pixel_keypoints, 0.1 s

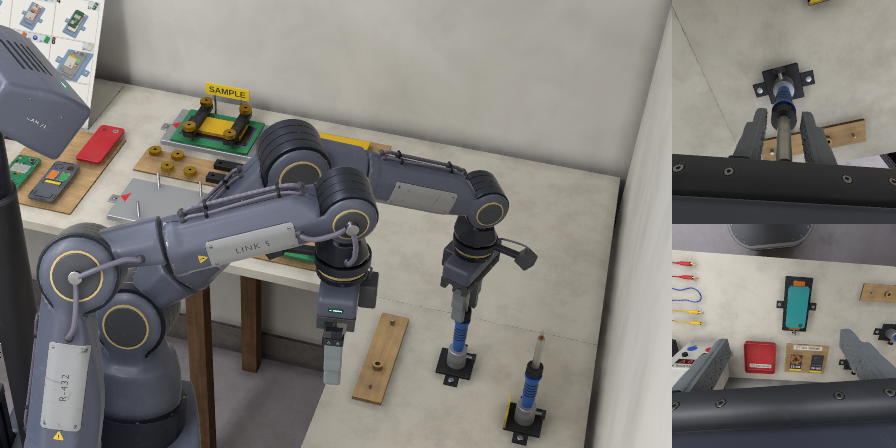R 2 151 1433, -4 78 63, 12 -62 78, 110. L 211 136 1825, -4 78 63, -57 50 -66, 33. Base. Camera 2181, 4 -78 -63

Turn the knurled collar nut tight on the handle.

R505569500 L635539500624627506629617494 B500500500
